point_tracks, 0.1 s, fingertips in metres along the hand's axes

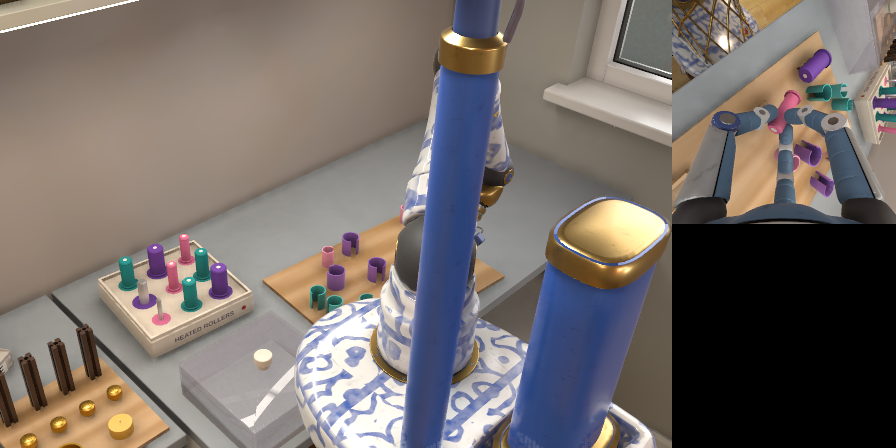R 169 107 1457, -54 84 3, -83 -53 16, 12, tips 0 -17 146, 8 5 143, -13 10 145. Base. Camera 1750, 2 -83 -56
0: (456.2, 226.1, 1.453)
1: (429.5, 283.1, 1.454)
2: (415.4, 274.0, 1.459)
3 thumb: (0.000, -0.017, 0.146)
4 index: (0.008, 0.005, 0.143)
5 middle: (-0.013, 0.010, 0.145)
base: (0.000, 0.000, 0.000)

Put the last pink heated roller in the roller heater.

0: (431.3, 213.6, 1.420)
1: (405.5, 271.9, 1.430)
2: (396.3, 266.7, 1.434)
3 thumb: (0.000, -0.006, 0.140)
4 index: (0.003, 0.002, 0.140)
5 middle: (-0.002, -0.002, 0.138)
